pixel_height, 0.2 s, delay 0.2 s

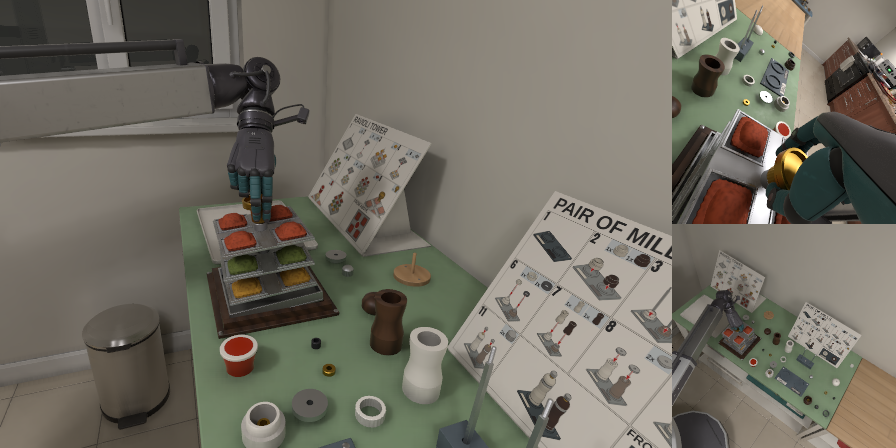R -121 269 685, -4 100 4, 10 4 -99, 32, tips 16 30 121, 24 77 123, 7 77 122, -8 29 64, -17 31 56. Base. Camera 452, 2 40 92, 100 -4 0

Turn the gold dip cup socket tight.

R261206182500500501501t499500500i500501500m500501500r499500500l500500501 B500500500
